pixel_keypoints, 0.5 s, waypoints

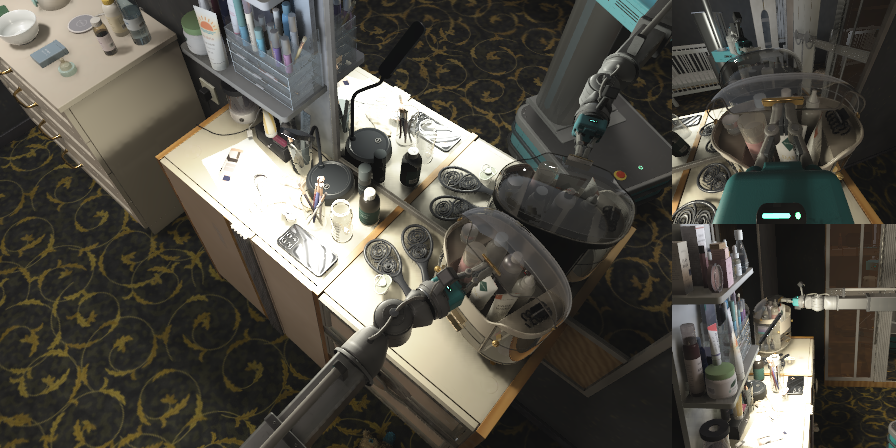R 267 84 914, 87 -44 23, 50 73 -47, 0. Camera 1125, -4 -53 -85

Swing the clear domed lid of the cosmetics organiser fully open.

R611596504661538495670554492
